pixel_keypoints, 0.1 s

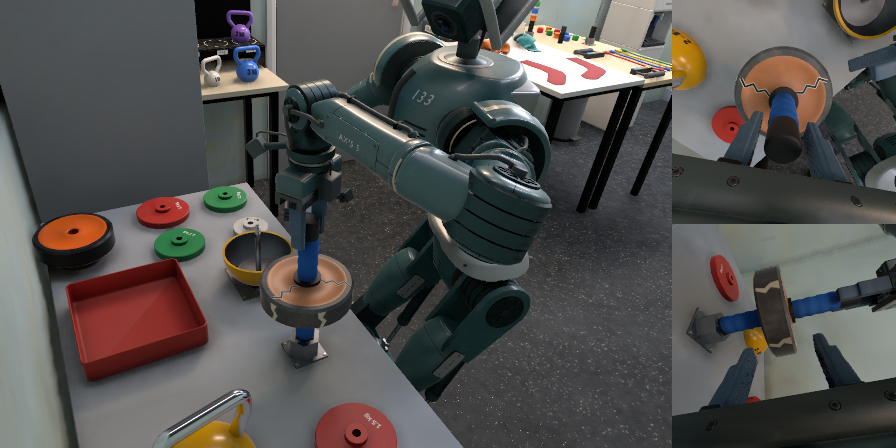R -59 26 987, 2 56 -83, 6 -83 -55, 62. L -43 14 820, -5 84 55, 50 -45 74, 46. Base. Camera 1507, 6 -83 -55

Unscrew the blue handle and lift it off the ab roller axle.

R470470500 L474423511482509510460538510 B500500500
